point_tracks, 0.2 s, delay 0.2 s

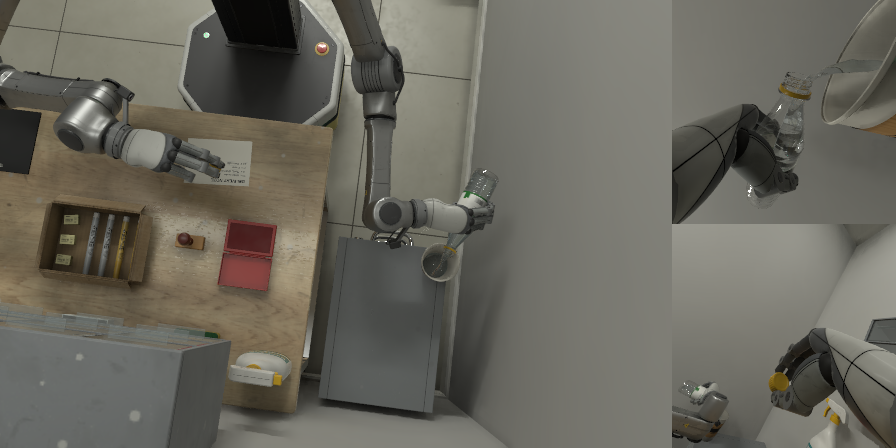R -226 -102 1073, 76 33 56, 54 15 -82, 23, tips 15 29 134, 26 70 135, 7 68 135, -11 46 60. L 320 -30 1386, 65 -29 71, -76 -32 56, 38, tips 14 -21 134, 25 -71 134, 7 -79 136, -11 -84 131. Camera 1495, -1 -15 -99
0: (147.5, 138.9, 1.006)
1: (205.3, 165.4, 1.091)
2: (214.2, 167.2, 1.055)
3: (0.015, 0.029, 0.134)
4: (0.026, 0.070, 0.135)
5: (0.007, 0.068, 0.135)
6: (-0.011, 0.046, 0.060)
10: (446.2, 225.3, 1.301)
11: (461.7, 206.3, 1.402)
12: (483.9, 214.0, 1.370)
13: (0.014, -0.021, 0.134)
14: (0.025, -0.071, 0.134)
15: (0.007, -0.079, 0.136)
16: (-0.011, -0.084, 0.131)

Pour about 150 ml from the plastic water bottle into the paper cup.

0: (147.4, 138.8, 1.006)
1: (206.7, 165.5, 1.085)
2: (212.6, 166.7, 1.061)
3: (0.017, 0.047, 0.129)
4: (0.024, 0.060, 0.133)
5: (0.006, 0.061, 0.132)
10: (445.9, 226.0, 1.299)
11: (464.6, 207.1, 1.395)
12: (481.2, 213.0, 1.371)
13: (0.017, -0.052, 0.126)
14: (0.023, -0.058, 0.130)
15: (0.007, -0.067, 0.132)
16: (-0.011, -0.080, 0.131)
